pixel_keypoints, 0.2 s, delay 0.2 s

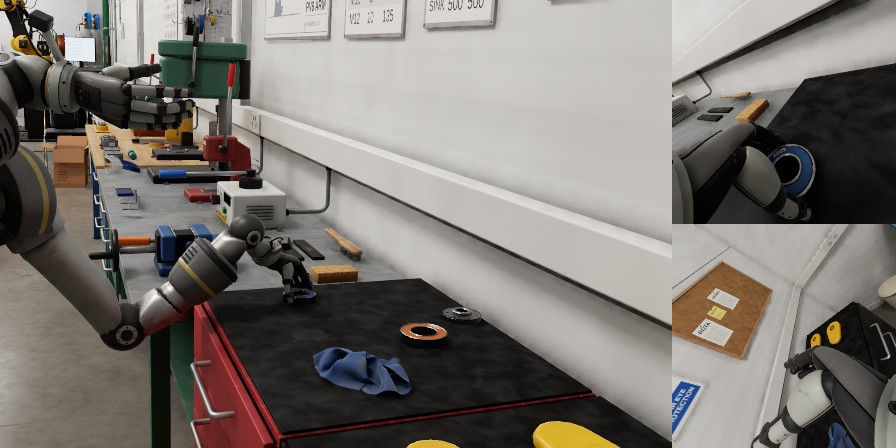R -216 -183 950, 82 -23 52, 56 50 -66, 81, tips 13 -10 103, 18 89 104, 3 90 105, -11 90 102, -24 88 86. L -80 155 1612, 30 94 13, -40 25 -88, 74, tips 12 2 104, 18 -84 105, 3 -85 105, -11 -86 103, -24 -85 87. Camera 525, 4 -97 -22

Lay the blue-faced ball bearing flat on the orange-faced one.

L446527500455611506470595494t500497500i500508500m500508500r500506500l500505503
